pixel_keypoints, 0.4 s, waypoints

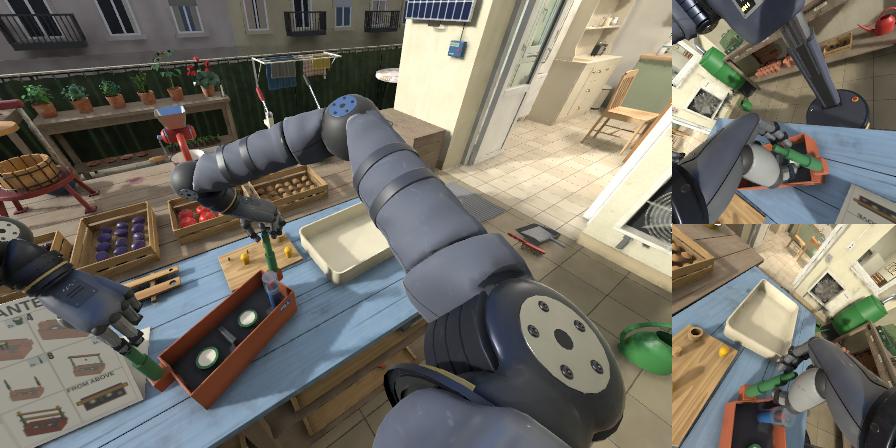R -180 28 649, 1 76 65, 88 -31 36, 24, tips 15 27 124, 23 66 125, 6 66 125, -10 40 66, -21 39 59. L -376 203 442, 0 76 65, -96 -19 22, 24, tips 15 -27 125, 23 -66 125, 6 -66 125, -10 -40 66, -21 -39 60. Base. Head -46 40. Camera 683, 0 -76 -65

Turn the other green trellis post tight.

R418456499421518502434511496t500504500i500493500m500493500r500500500l500500500 L237615499277670496290677503t500492500i500504500m500507500r500500499l500500500 B500500500
